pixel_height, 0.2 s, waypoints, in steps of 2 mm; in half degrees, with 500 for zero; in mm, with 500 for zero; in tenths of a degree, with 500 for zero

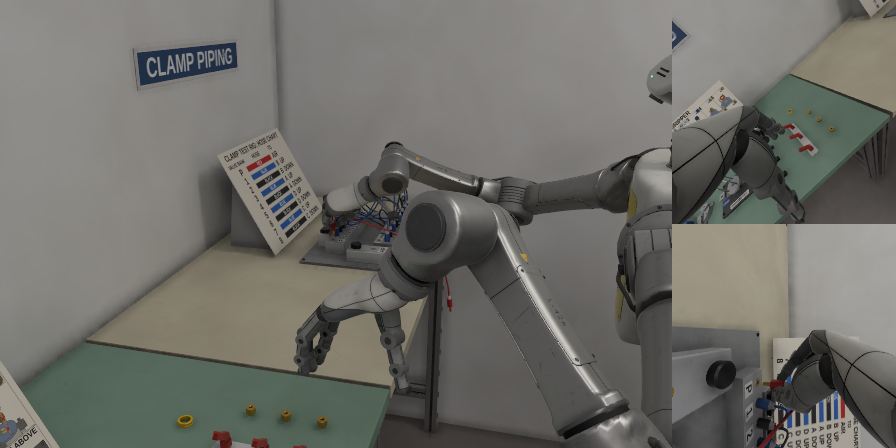R -14 523 1560, -22 71 67, -96 -3 -29, 1, tips 17 38 133, 19 61 135, 7 49 67, -12 47 59. L 24 417 678, 0 100 0, 89 0 -45, 104, tips 9 10 133, 25 -112 135, 7 -113 135, -11 -113 131. Base. Camera 1469, 0 32 95, 100 1 0

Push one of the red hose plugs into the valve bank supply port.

R332223473500500500499t503515495i502485494m500500500r500500500 L358368526 B500500500
